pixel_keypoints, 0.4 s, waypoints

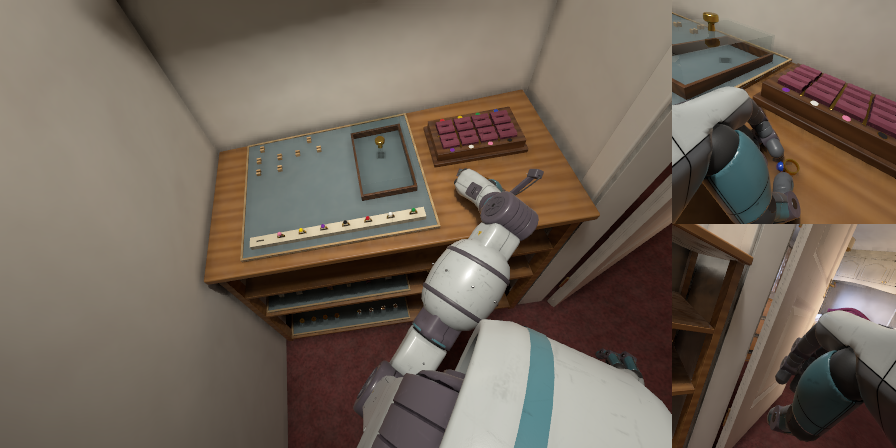R 629 342 828, 32 -5 95, 47 -86 -20, 30, tips 21 33 154, 30 83 155, 6 83 154. L 404 -109 946, 56 -9 82, 75 48 -46, 10, tips 24 -37 133, 26 -80 135, 9 -54 93. Base. Camera 1604, -18 -52 -83

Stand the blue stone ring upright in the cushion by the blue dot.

R784749499t501500499i500499500m500500500 L635439500649442501642437497t500495500i501509500m500500500 B500500500
